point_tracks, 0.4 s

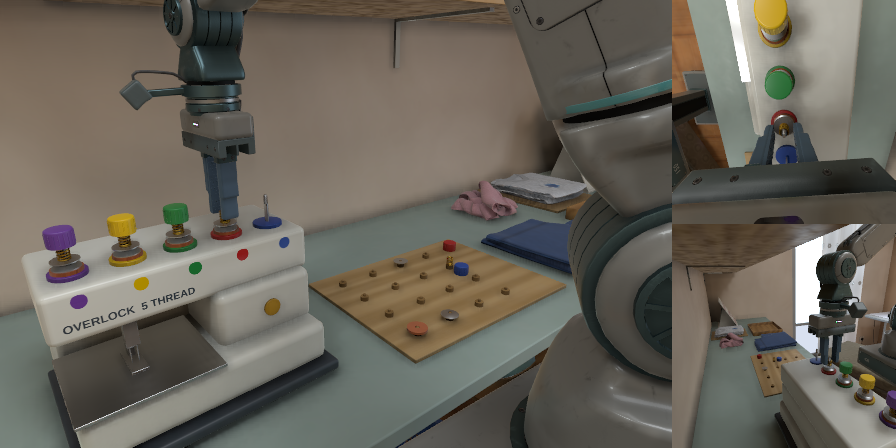R -146 -23 586, 1 94 33, -62 -25 74, 24. Base. Camera 418, -2 -94 -34
0: (212.9, 110.1, 0.546)
1: (230.1, 209.1, 0.570)
2: (215.3, 201.4, 0.603)
base: (0.000, 0.000, 0.000)

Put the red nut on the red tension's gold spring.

0: (242.1, 65.2, 0.552)
1: (261.1, 166.1, 0.569)
2: (239.0, 159.0, 0.614)
